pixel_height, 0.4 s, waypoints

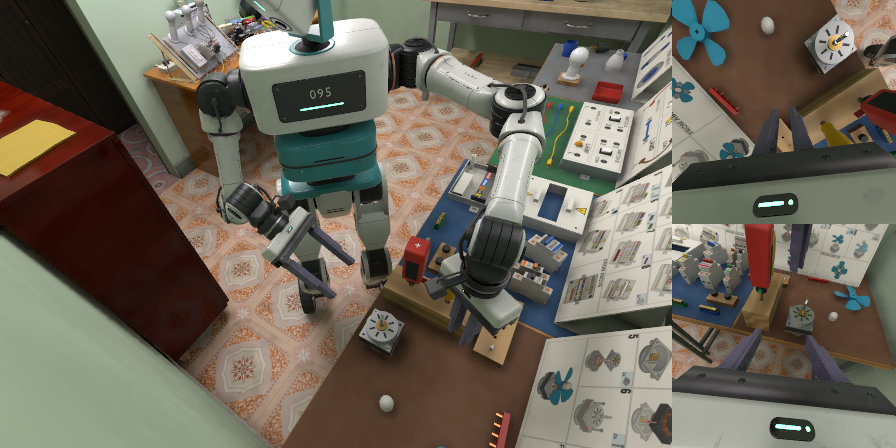R -57 643 409, 70 62 -36, -46 0 -89, 82. L 174 647 272, -3 100 -6, -47 4 88, 20. Base. Camera 759, -7 75 66, 100 10 0

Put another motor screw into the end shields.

R338275116500500500500 L482330110503551497500 B500500500
